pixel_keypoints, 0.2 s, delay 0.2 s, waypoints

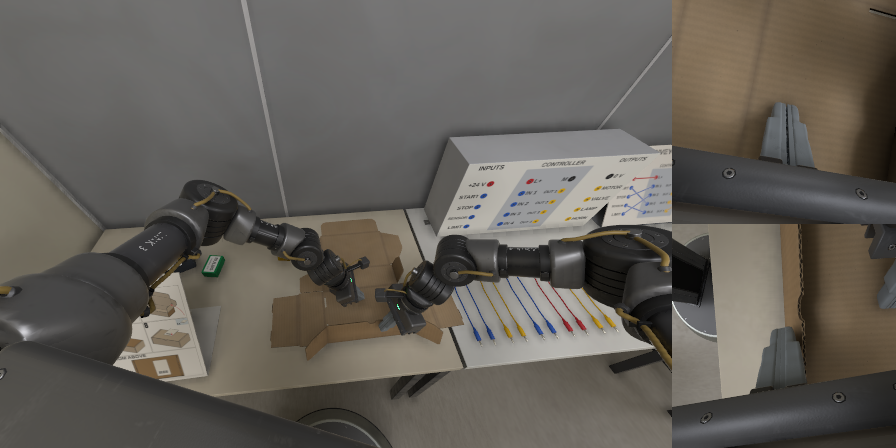R 129 271 685, -37 70 61, -27 -71 65, 0. L 74 223 802, 50 54 68, 11 74 -67, 0. Base. Camera 1544, 0 -67 -74

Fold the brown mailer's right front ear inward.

R601664434588707445581674479 L504586507523615503522602510 B500500500
